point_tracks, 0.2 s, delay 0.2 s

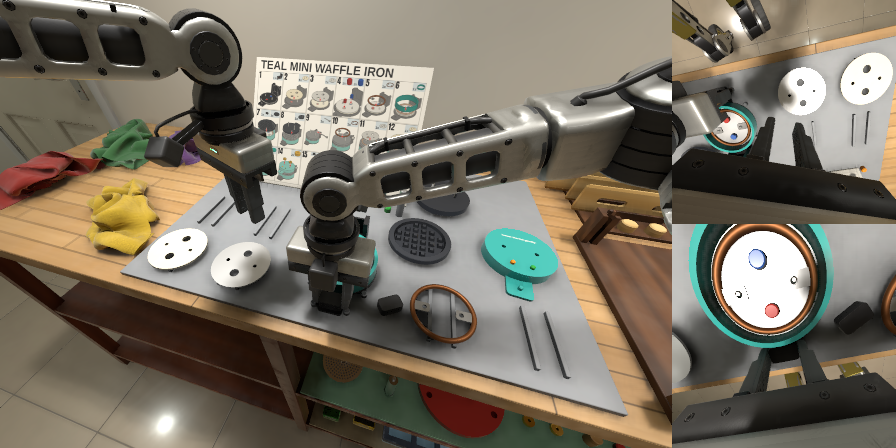R -7 116 426, -1 76 65, 96 18 -20, 37. L -133 -23 408, 0 74 67, -76 -43 49, 26. Base. Head 1 42. Camera 407, 0 -74 -67
0: (330.4, 242.3, 0.348)
1: (313.6, 291.5, 0.431)
2: (347.8, 299.8, 0.420)
10: (227.5, 132.3, 0.328)
11: (240.0, 202.3, 0.419)
12: (257.9, 214.5, 0.397)
base: (0.000, 0.000, 0.000)
head: (0.018, 0.733)

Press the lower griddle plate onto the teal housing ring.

0: (330.4, 243.0, 0.347)
1: (309.8, 290.7, 0.433)
2: (351.8, 301.0, 0.419)
10: (227.3, 132.1, 0.328)
11: (244.7, 205.4, 0.413)
12: (252.5, 210.7, 0.403)
